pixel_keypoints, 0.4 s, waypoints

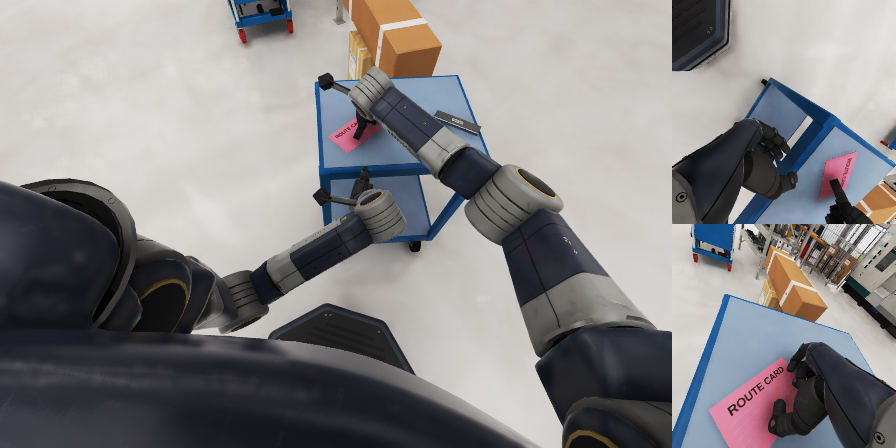R 69 -260 741, -13 38 92, 38 -84 40, 27, tips 16 18 106, 16 76 107, 6 44 75, -10 40 67, -22 39 59. L 63 -111 671, 13 -78 61, 20 -58 -79, 28, tips 15 -25 124, 21 -69 125, 4 -68 125, -12 -69 122, -27 -71 109. Camera 1198, 0 -44 -90

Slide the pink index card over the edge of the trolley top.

R535305515521369511528348515t500500500i500500500m500500500r500500500l500500500 L521486500528418496522441504t500500500i500500500r500500500l500500500
